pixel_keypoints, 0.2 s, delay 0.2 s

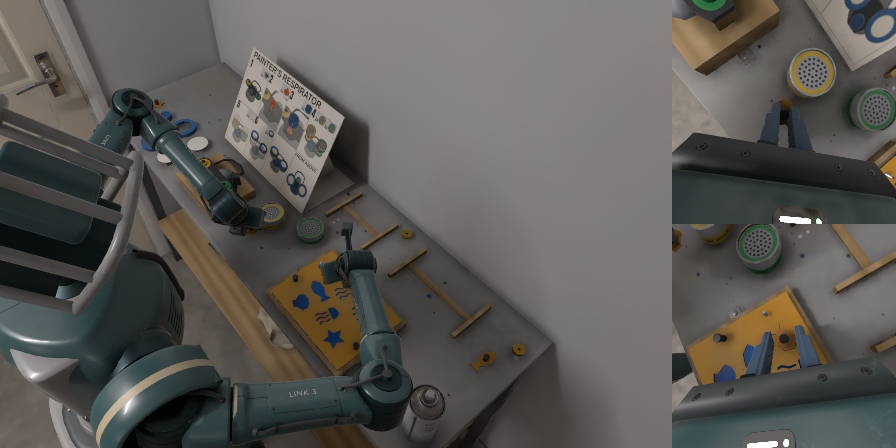R 3 108 1214, -20 11 97, 94 -27 22, 30. L -222 2 1300, 9 20 98, 98 14 -11, 12. Base. Camera 1049, 0 -64 -77

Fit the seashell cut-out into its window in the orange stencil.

R529563446511565455532561451 L432488474450508473444503475 B500500500
